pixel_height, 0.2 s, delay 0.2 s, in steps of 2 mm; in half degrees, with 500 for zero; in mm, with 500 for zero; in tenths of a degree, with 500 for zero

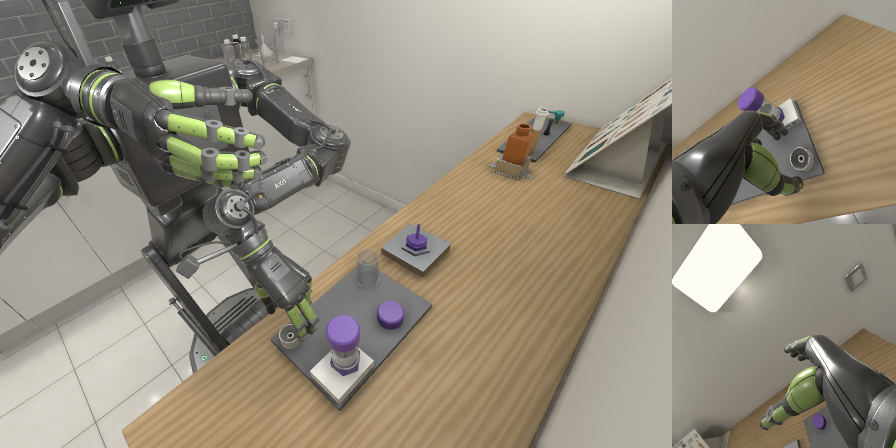R -106 138 350, 94 22 28, 26 11 -96, 96, tips 15 -12 123, 21 106 124, 4 106 125, -13 107 122, -28 104 102. L -123 516 353, -1 100 1, -80 -2 60, 69, tips 15 -5 124, 24 -88 125, 6 -89 125, -10 -41 66, -21 -39 59. Base. Camera 1452, -4 64 77, 100 7 0

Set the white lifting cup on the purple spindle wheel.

R245118657500500500500 L288325458500501500490t500495500i500505500m500505500r500500500l500500500 B500500500
